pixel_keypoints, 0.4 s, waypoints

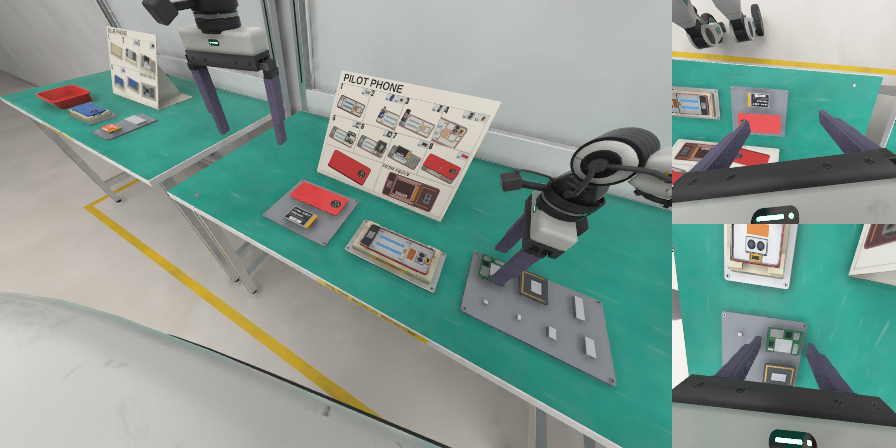R 355 83 483, 0 66 75, 52 -64 56, 83. L -178 -194 470, 0 65 76, -95 -23 20, 128. Base. Camera 464, 0 -65 -76

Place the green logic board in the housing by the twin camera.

R693511533655590528660537525 L395259500 B500500500
